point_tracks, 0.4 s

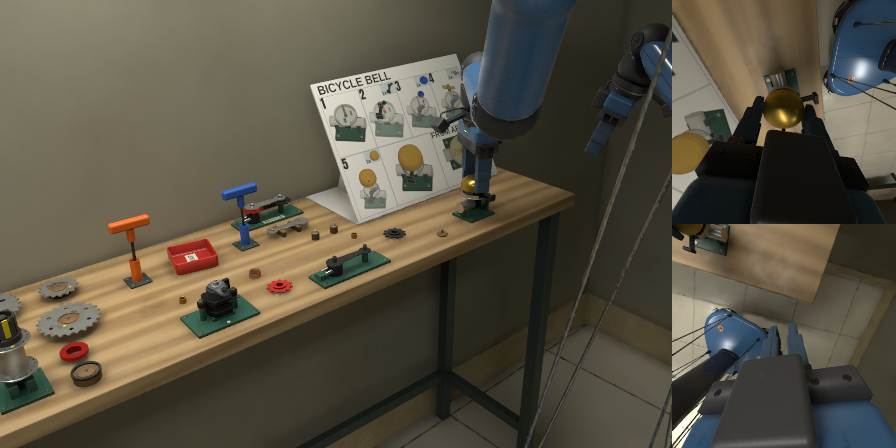R 523 -155 1372, -27 79 55, 45 -40 79, 14. L 285 -88 1385, 4 90 43, 21 41 -89, 56. Base. Camera 603, -4 -90 -43
0: (623.6, 93.1, 1.305)
1: (592.4, 148.8, 1.358)
2: (594.9, 143.6, 1.385)
10: (477.3, 123.0, 1.334)
11: (481.9, 186.6, 1.352)
12: (467.4, 173.4, 1.419)
base: (0.000, 0.000, 0.000)

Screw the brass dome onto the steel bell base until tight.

0: (623.2, 93.1, 1.306)
1: (592.0, 148.9, 1.359)
2: (594.6, 143.7, 1.386)
10: (477.2, 124.3, 1.334)
11: (465.4, 186.5, 1.362)
12: (482.3, 175.7, 1.410)
